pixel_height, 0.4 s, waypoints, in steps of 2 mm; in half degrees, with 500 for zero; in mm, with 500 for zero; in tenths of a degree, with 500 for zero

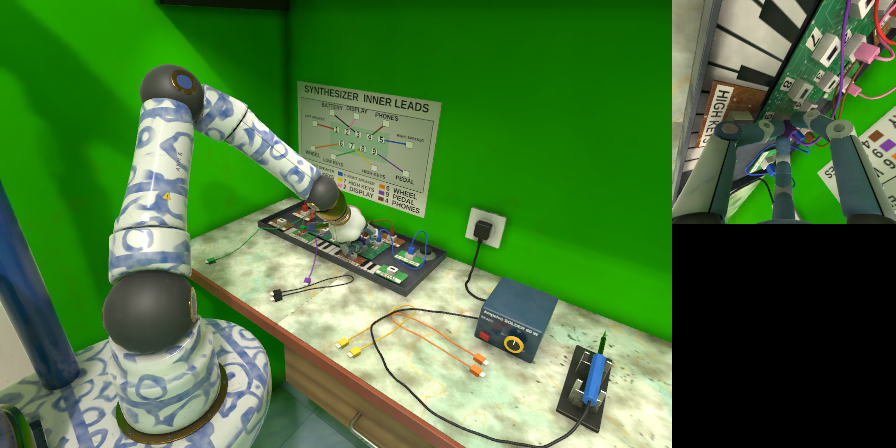R 81 509 849, 41 77 49, 48 -64 60, 13, tips 0 -8 140, 17 8 146, -15 8 145. Base. Camera 1427, 1 47 88, 100 -3 0

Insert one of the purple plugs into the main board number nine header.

R358239468500500500502t500496503i499500500m501500500
